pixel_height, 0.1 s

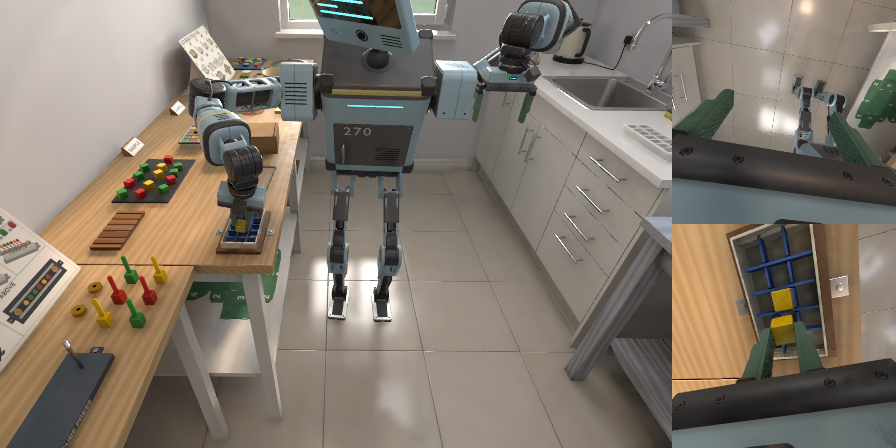R -248 608 815, -20 96 21, 98 20 1, 25. L 433 375 974, 0 100 0, -100 0 6, 110. Base. Camera 675, 0 60 80, 100 -1 0

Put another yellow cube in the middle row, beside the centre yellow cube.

R241223058500500500498 L498116299 B500500500
